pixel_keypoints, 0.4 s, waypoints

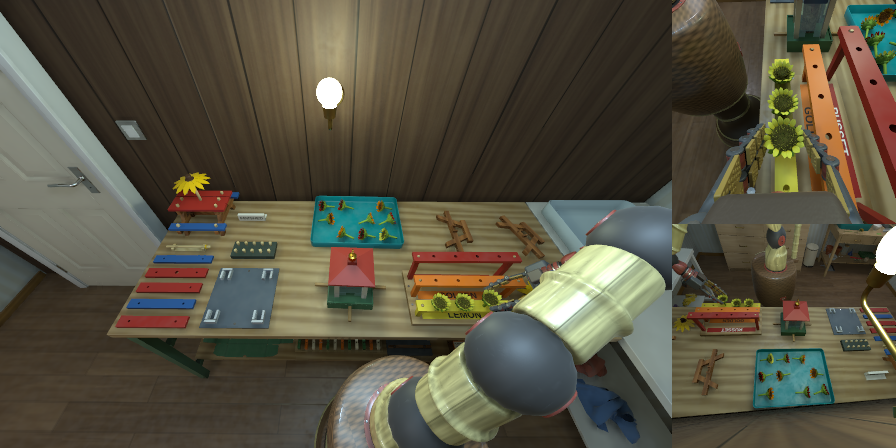R 516 239 819, -56 54 63, 1 -76 66, 57. Base. Camera 927, 0 -67 -74

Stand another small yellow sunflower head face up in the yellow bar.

R693588511660626513651596506 B500500500
